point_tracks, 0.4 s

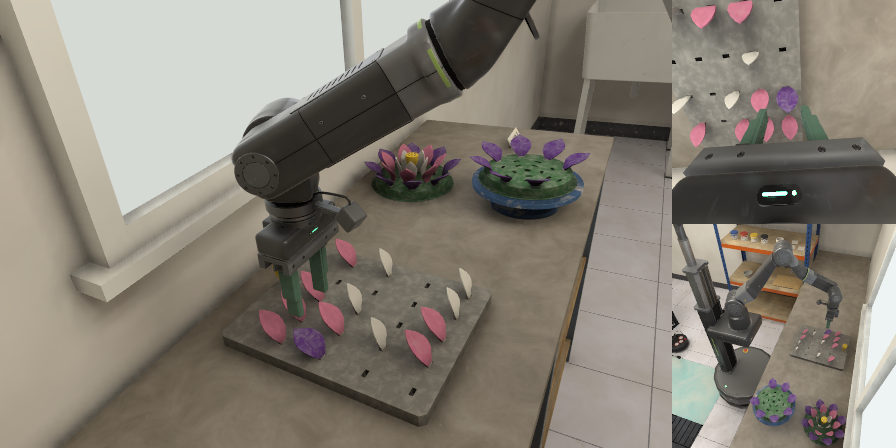R -38 95 692, 9 86 50, -53 47 -71, 48. Base. Camera 547, -8 -86 -50
0: (295.4, 216.1, 0.632)
1: (320.8, 279.7, 0.716)
2: (292.2, 308.1, 0.668)
base: (0.000, 0.000, 0.000)

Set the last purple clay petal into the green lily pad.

0: (293.7, 238.3, 0.644)
1: (318.4, 298.4, 0.728)
2: (290.5, 327.7, 0.680)
